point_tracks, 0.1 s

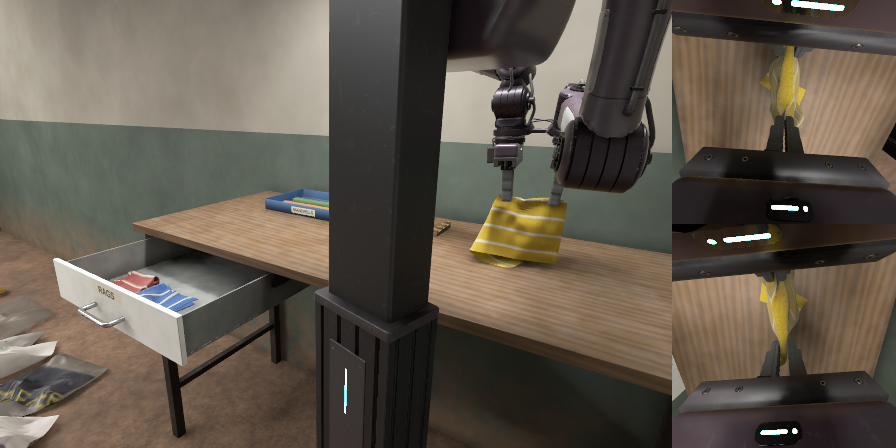R 482 -53 869, -7 95 31, 50 -24 83, 11. L 397 -66 915, 6 97 24, -51 24 -83, 3. Base. Camera 1202, 0 -96 -28
0: (567.4, 143.9, 0.832)
1: (553.3, 200.1, 0.856)
2: (553.9, 197.6, 0.882)
10: (508.5, 142.2, 0.885)
11: (505.4, 195.7, 0.905)
12: (506.8, 193.9, 0.924)
base: (0.000, 0.000, 0.000)

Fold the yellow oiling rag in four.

0: (566.6, 144.4, 0.826)
1: (551.6, 200.6, 0.854)
2: (553.9, 198.6, 0.874)
10: (511.3, 142.1, 0.888)
11: (507.4, 195.4, 0.908)
12: (509.8, 194.0, 0.924)
